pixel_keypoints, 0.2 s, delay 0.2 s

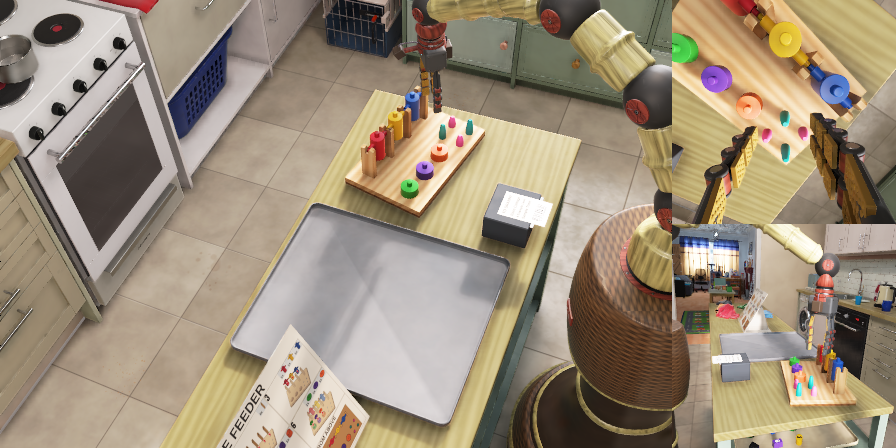R 248 -323 2048, 13 61 78, -17 -76 63, 60. Base. Camera 1580, -7 -63 -77

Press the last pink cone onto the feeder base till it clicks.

R583243471585317472582285473 B500500500
